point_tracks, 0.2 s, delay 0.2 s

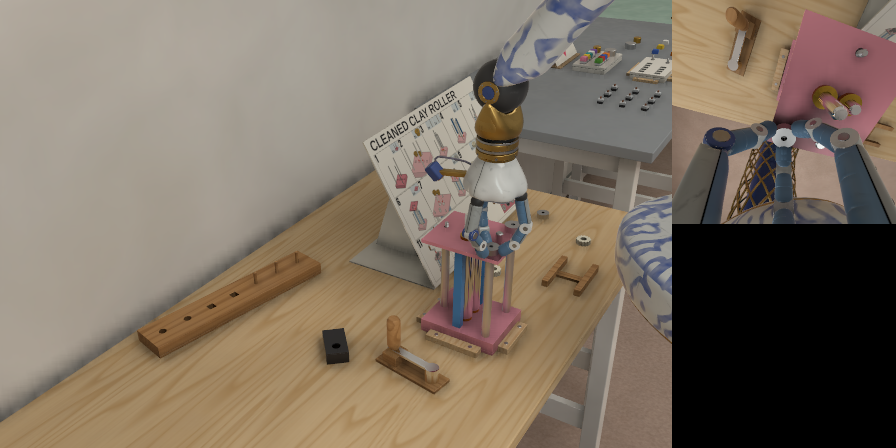R 236 33 1138, 5 88 47, 76 -34 56, 19, tips 0 -17 145, 15 9 145, -16 9 145. Base. Camera 785, -5 -87 -48
0: (494.4, 172.6, 1.081)
1: (481.7, 249.2, 1.127)
2: (498.3, 239.9, 1.149)
3: (0.000, -0.017, 0.145)
4: (0.015, 0.009, 0.145)
5: (-0.016, 0.009, 0.145)
base: (0.000, 0.000, 0.000)

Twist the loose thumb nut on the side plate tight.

0: (494.8, 169.8, 1.079)
1: (487.5, 248.9, 1.118)
2: (493.9, 235.3, 1.153)
3: (0.000, -0.020, 0.146)
4: (0.018, 0.010, 0.146)
5: (-0.017, 0.009, 0.145)
